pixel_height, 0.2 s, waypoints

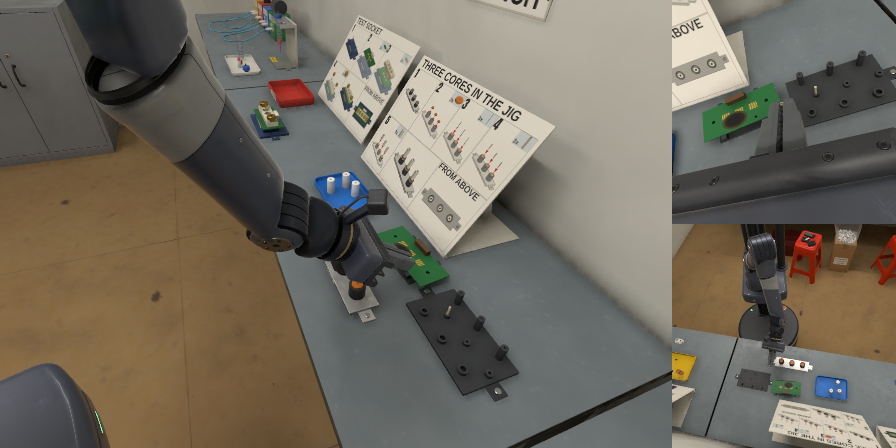R 117 398 391, 79 56 24, 30 0 -96, 3. Base. Camera 516, 2 64 77, 100 -3 0

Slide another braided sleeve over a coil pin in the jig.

R353232119500495500501 B500500500
